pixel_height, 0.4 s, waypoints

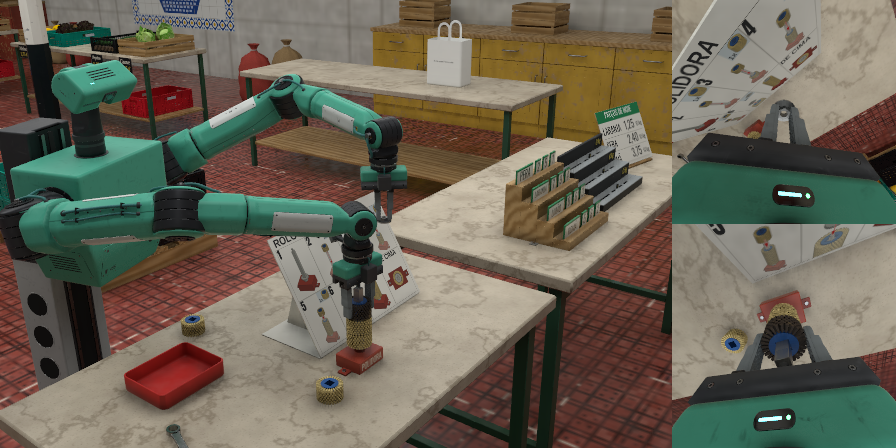R 27 777 1469, 0 100 1, 73 -1 68, 57. L 100 652 1720, 0 100 0, 100 0 0, 16. Base. Camera 919, -1 36 93, 100 3 0

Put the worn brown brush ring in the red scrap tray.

R353266242500500500496 L383213267500500500484 B500500500
